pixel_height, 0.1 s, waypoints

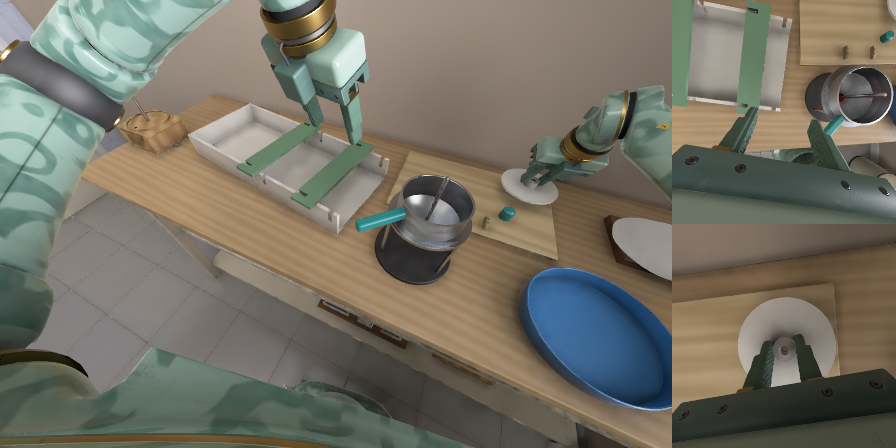R 491 381 433, 12 93 34, 95 0 -33, 27. L -2 180 323, 23 94 27, 77 0 -64, 64. Base. Camera 459, 0 79 61, 100 0 0

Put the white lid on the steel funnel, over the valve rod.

R535173101500502500473 L333124279500501500500 B500501500
